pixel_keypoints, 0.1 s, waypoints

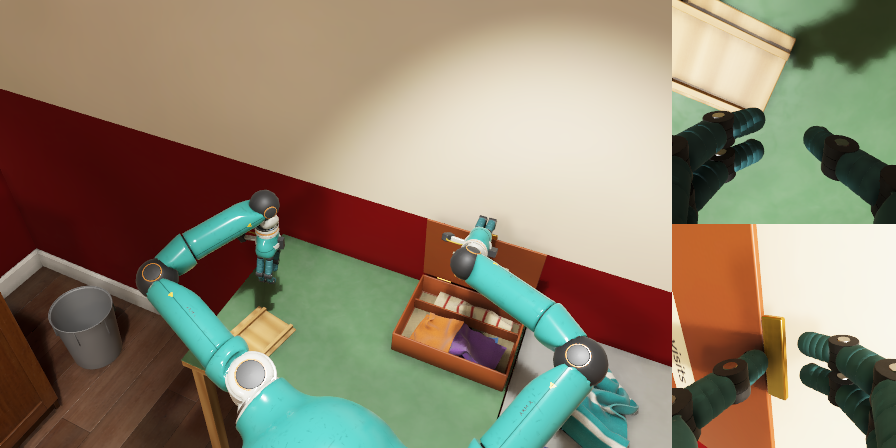R 370 24 1494, 38 -26 89, 17 -92 -34, 19, tips 0 -19 145, 12 17 146, -12 18 146. L -171 128 1601, 0 74 67, 27 -65 72, 25, tips 0 21 145, 12 -20 146, -12 -21 146. Base. Camera 1336, 0 -75 -66

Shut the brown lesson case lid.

R639534495644528496649502495t500500500i500501500m500500500 L432522500t500500500i500499500m500500500 B500500500
